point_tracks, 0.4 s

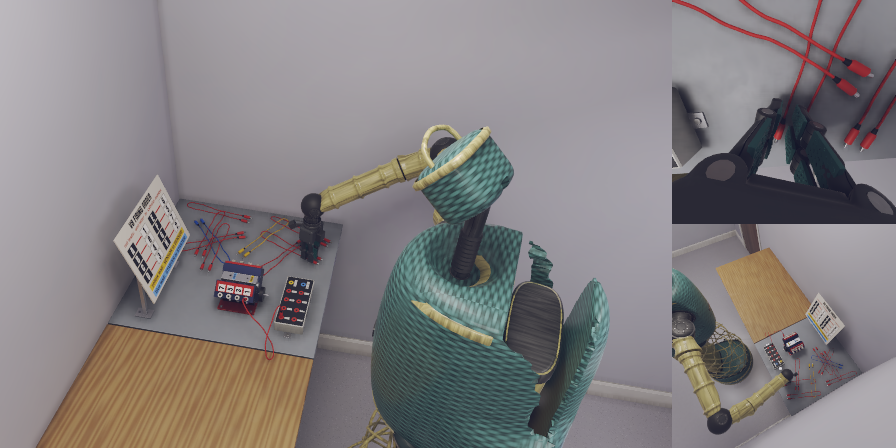R -98 112 2183, -9 76 65, 51 -52 68, 16. Base. Camera 1534, 8 -76 -65
0: (310.4, 229.0, 2.106)
1: (305.7, 256.2, 2.171)
2: (311.0, 250.7, 2.196)
base: (0.000, 0.000, 0.000)

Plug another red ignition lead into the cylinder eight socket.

0: (310.3, 231.3, 2.113)
1: (305.6, 258.3, 2.178)
2: (310.9, 252.8, 2.203)
